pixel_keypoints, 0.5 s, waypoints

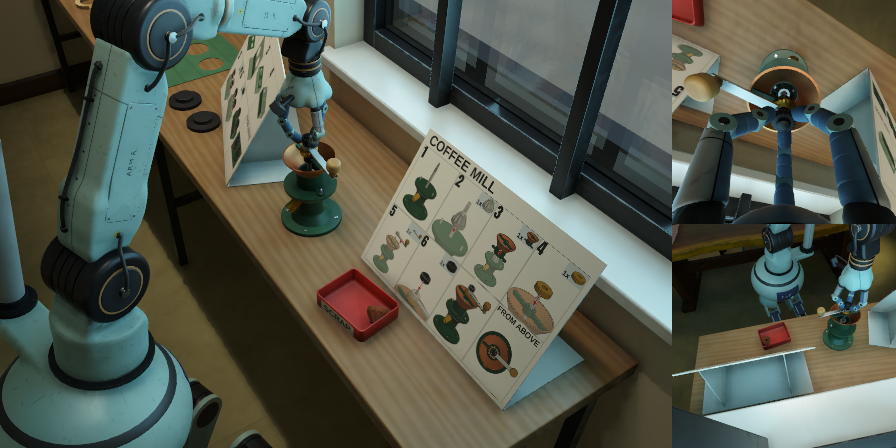R -54 -172 1343, 1 73 68, -45 -60 66, 21, tips 0 -19 145, 16 9 146, -16 10 146. Camera 988, -1 -74 -67

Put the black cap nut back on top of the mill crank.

R469290500467375504476365496t500514493i480490489m518487489
